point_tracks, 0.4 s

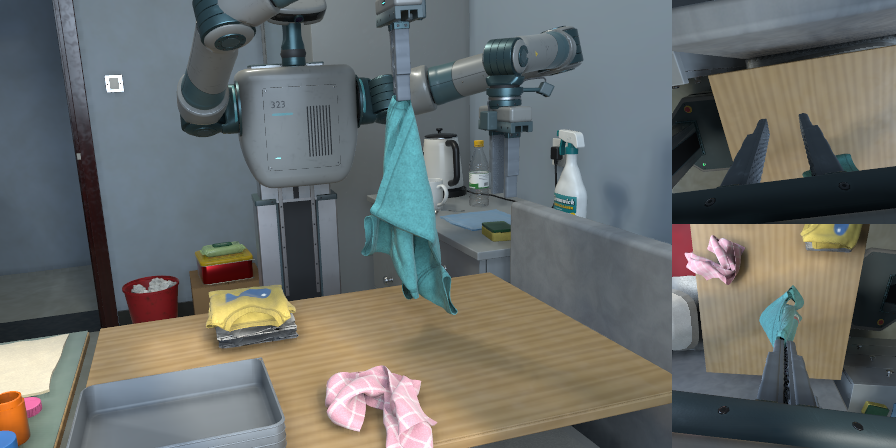R 115 -226 1084, 7 98 21, -17 -19 97, 3. L 339 -70 1261, 5 97 23, 26 21 -94, 41. Base. Camera 478, -5 -97 -23
0: (397.5, 20.8, 1.059)
1: (402.9, 92.8, 1.073)
2: (399.3, 92.9, 1.095)
10: (503.3, 128.6, 1.234)
11: (510.5, 190.7, 1.233)
12: (495.1, 186.1, 1.290)
base: (0.000, 0.000, 0.000)

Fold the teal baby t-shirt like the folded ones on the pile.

0: (396.3, 11.4, 1.059)
1: (400.6, 83.8, 1.075)
2: (396.2, 83.7, 1.099)
10: (503.3, 128.7, 1.234)
11: (510.5, 190.9, 1.232)
12: (495.1, 186.2, 1.290)
